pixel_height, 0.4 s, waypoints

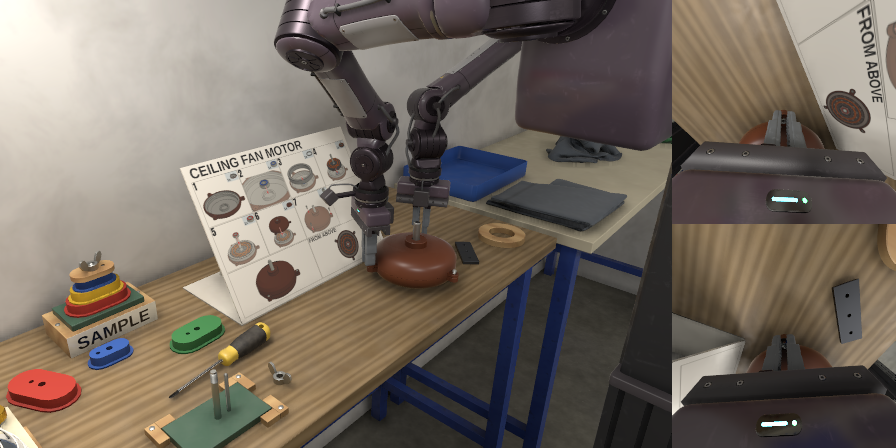R 194 524 1134, 0 100 0, 97 1 -26, 8. L 71 524 1005, 0 100 0, -26 0 97, 8. Base. Camera 577, 0 41 91, 100 -1 0

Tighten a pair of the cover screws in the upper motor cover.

R420230053499547501515 L368256053500547500515 B500500500
